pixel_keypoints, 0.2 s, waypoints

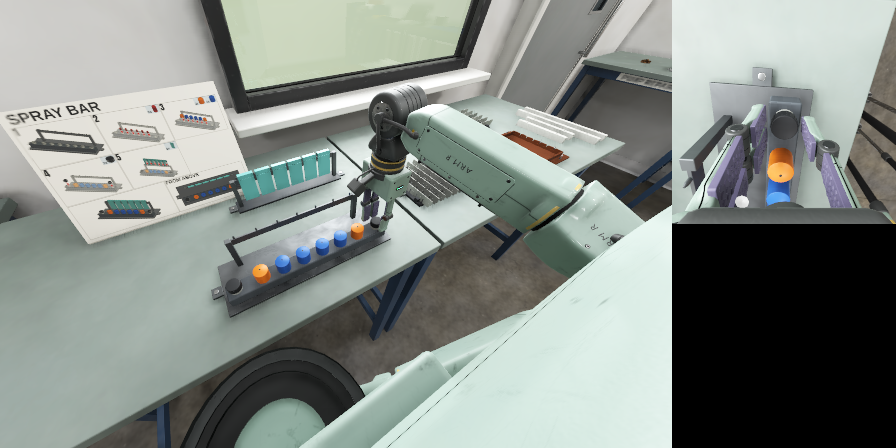R 97 -14 536, 0 67 74, 55 62 -56, 37. Base. Camera 451, 0 -67 -74

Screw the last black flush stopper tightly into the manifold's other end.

R547428501528484488550495515 B500500500
